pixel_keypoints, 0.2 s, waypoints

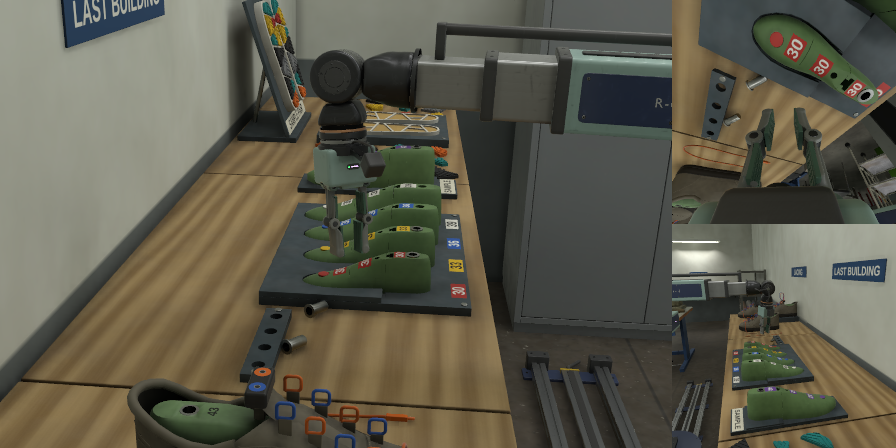R 18 26 1156, 6 98 21, 90 -14 40, 24. Camera 517, 2 -94 -34

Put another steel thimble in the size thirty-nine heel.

R496430453478559472509564449
